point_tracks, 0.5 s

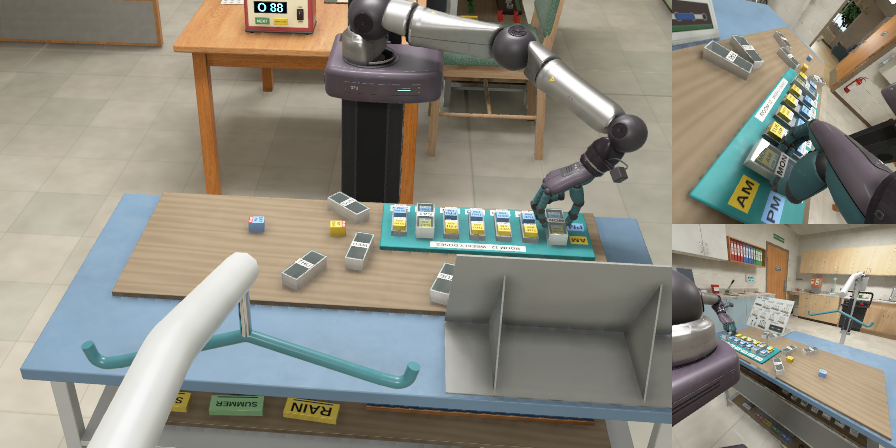R 473 -8 1789, 0 83 56, -100 -5 8, 33, tips 15 22 124, 23 70 125, 6 70 125, -10 42 56, -22 42 51. Base. Camera 1037, 0 -83 -55
0: (563.6, 170.9, 1.722)
1: (567.8, 219.8, 1.787)
2: (542.6, 218.5, 1.791)
3: (0.015, 0.022, 0.124)
4: (0.023, 0.070, 0.125)
5: (0.006, 0.070, 0.125)
6: (-0.010, 0.042, 0.056)
7: (-0.022, 0.042, 0.051)
base: (0.000, 0.000, 0.000)

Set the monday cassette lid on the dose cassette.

0: (563.6, 170.8, 1.721)
1: (568.8, 219.7, 1.786)
2: (541.5, 218.3, 1.791)
3: (0.015, 0.019, 0.124)
4: (0.023, 0.074, 0.125)
5: (0.006, 0.074, 0.125)
6: (-0.010, 0.042, 0.057)
